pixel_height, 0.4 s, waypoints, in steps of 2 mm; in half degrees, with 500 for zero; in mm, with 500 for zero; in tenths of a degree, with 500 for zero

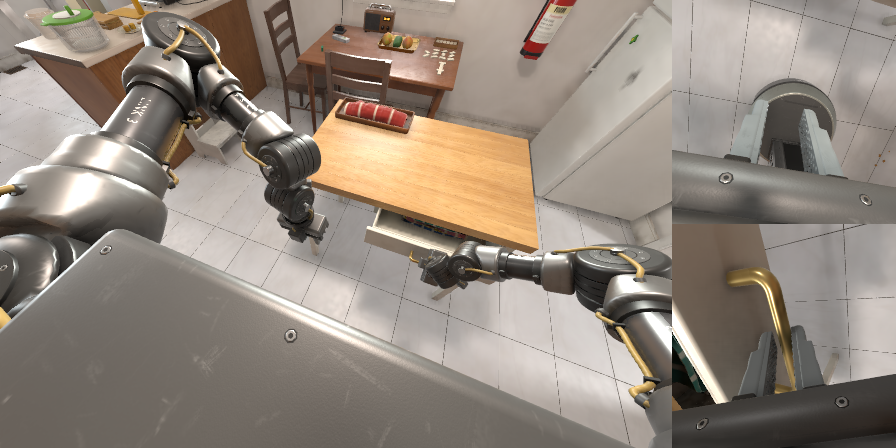R 335 773 318, 18 87 45, -32 49 -81, 16. L -69 545 303, 10 99 11, 93 -5 -37, 31. Base. Camera 1521, 0 84 54, 100 0 0

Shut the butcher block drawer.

R429248375509501496498 L310236487500500500500 B500500500
